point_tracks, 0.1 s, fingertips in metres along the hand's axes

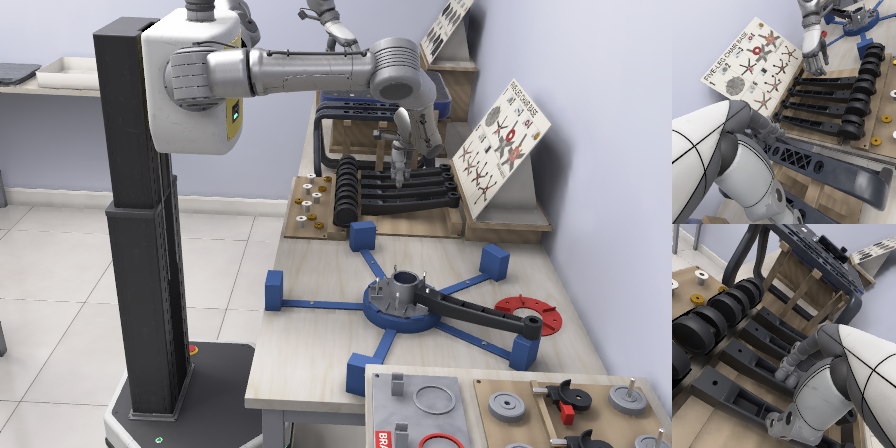R 170 -124 1821, -3 89 46, 3 -46 89, 39, tips 14 23 134, 25 79 135, 7 79 136, -12 79 132. L 13 -490 2102, -4 89 46, -75 -33 57, 104, tips 9 10 133, 25 -112 135, 6 -113 135, -11 -113 131. Base. Camera 1620, 4 -89 -46
0: (400.2, 136.5, 1.766)
1: (397.4, 182.3, 1.794)
2: (396.3, 173.8, 1.847)
3 thumb: (0.014, 0.023, 0.134)
4 index: (0.025, 0.079, 0.135)
5 middle: (0.007, 0.079, 0.136)
6 ring: (-0.012, 0.079, 0.132)
10: (340.7, 29.9, 2.047)
11: (324.7, 64.8, 2.137)
12: (354.2, 72.3, 2.066)
13 thumb: (0.009, 0.010, 0.133)
14 index: (0.025, -0.112, 0.135)
15 middle: (0.006, -0.113, 0.135)
16 ring: (-0.011, -0.113, 0.131)
base: (0.000, 0.000, 0.000)

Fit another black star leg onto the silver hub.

0: (399.3, 142.6, 1.776)
1: (396.7, 187.9, 1.805)
2: (395.8, 179.2, 1.857)
10: (340.8, 29.8, 2.046)
11: (324.8, 64.7, 2.136)
12: (354.3, 72.2, 2.065)
15 middle: (0.007, -0.113, 0.135)
